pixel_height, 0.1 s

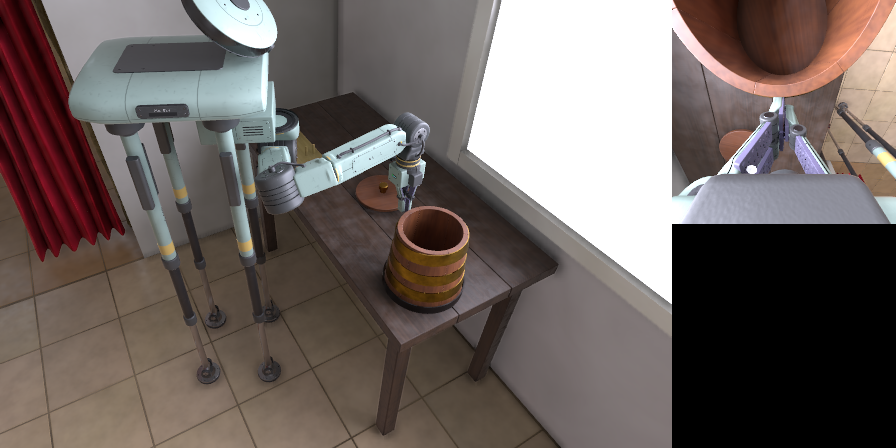R 196 886 1015, 2 100 -2, -84 1 -55, 0. Base. Camera 1103, 0 69 73, 100 -1 0

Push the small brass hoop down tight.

R402207207500500501500
